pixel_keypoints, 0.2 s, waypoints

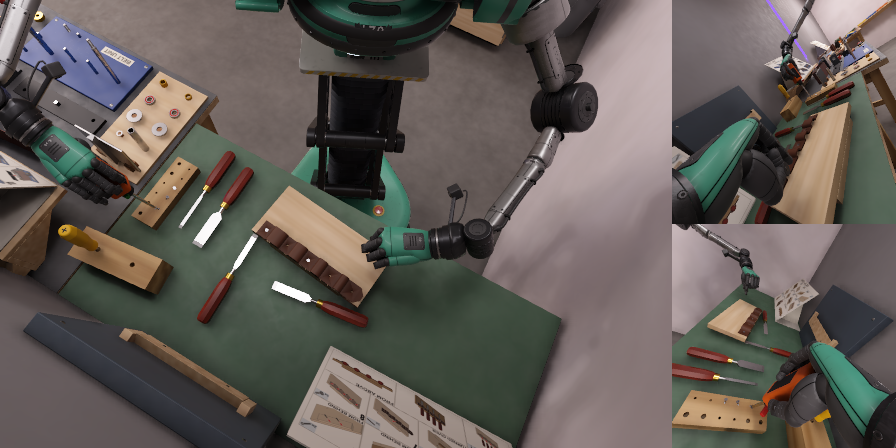R -439 -93 788, 25 34 91, 69 59 -41, 30, tips 16 17 124, 21 59 124, 3 66 125, -12 62 121, -28 84 110. L 72 51 837, -53 28 80, 85 17 50, 0, tips 21 -44 81, 18 -48 125, 6 -44 74, -10 -40 66, -22 -39 60. Base. Camera 1732, 4 -33 -94

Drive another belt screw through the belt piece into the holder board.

R228384501277422497285437505t499538488i499487495m501480490r501494498 L571512499t500500500i499500500r500500500l500500500 B500500500
